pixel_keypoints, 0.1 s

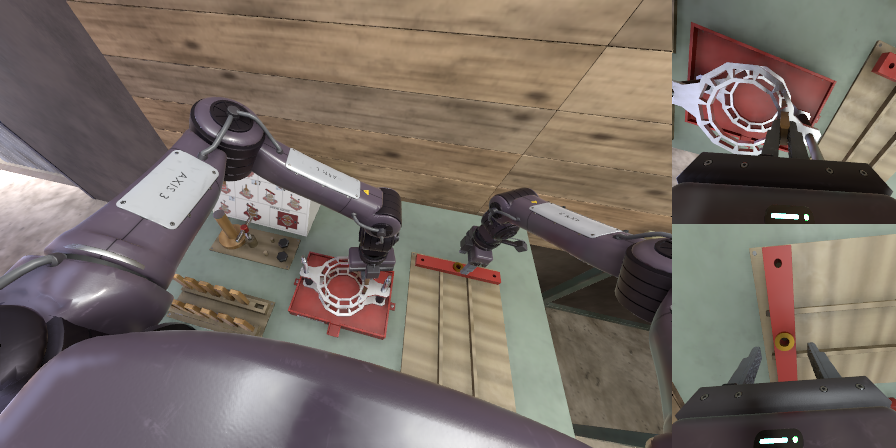R 418 120 781, 0 58 81, -25 79 -56, 66. L 89 144 683, 1 58 81, 100 -1 0, 11. Base. Camera 793, 0 -58 -82

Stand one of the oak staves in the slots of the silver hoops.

R645525500626537500627571500 L534548522533577519526577519
